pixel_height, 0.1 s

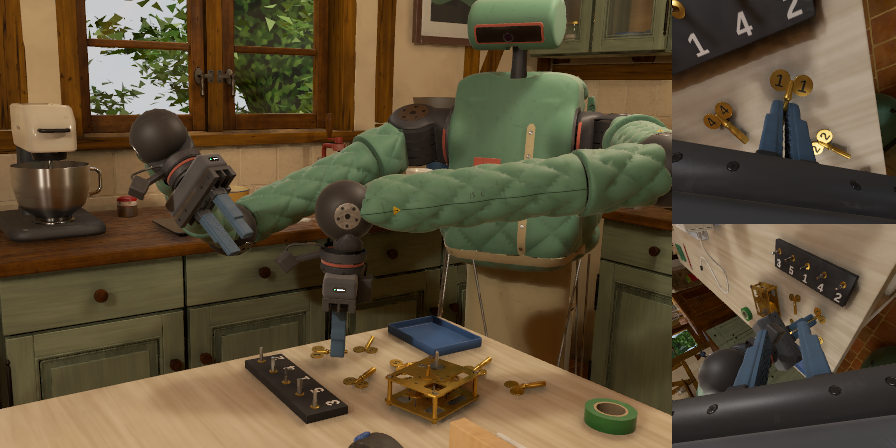R -141 219 989, 62 66 -42, -55 75 37, 29. L 9 383 990, -4 100 1, 6 -1 100, 5. Camera 411, 0 19 98, 100 -2 0

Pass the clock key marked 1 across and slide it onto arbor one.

R239241188 L335324064503507513495
